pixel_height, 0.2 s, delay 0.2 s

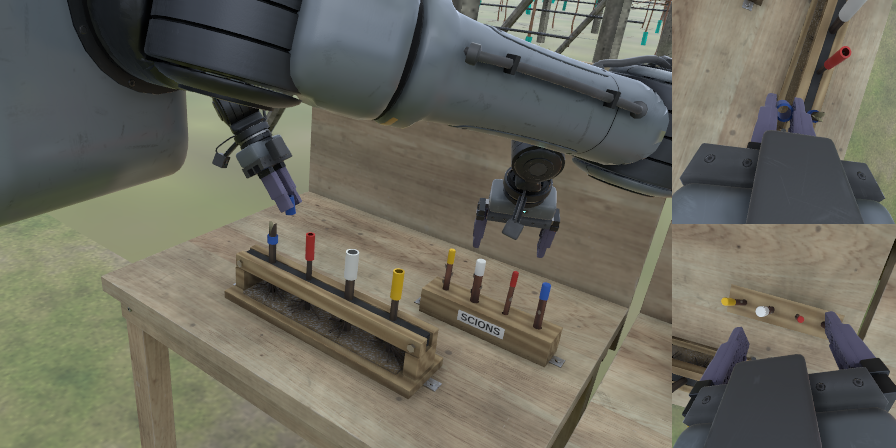R 317 430 860, 9 91 41, 97 0 -22, 94. L -63 436 993, 52 80 -30, -47 -3 -88, 19. Base. Camera 627, 3 43 90, 100 -6 0

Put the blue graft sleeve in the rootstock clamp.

R508241197 L268203204490501488494
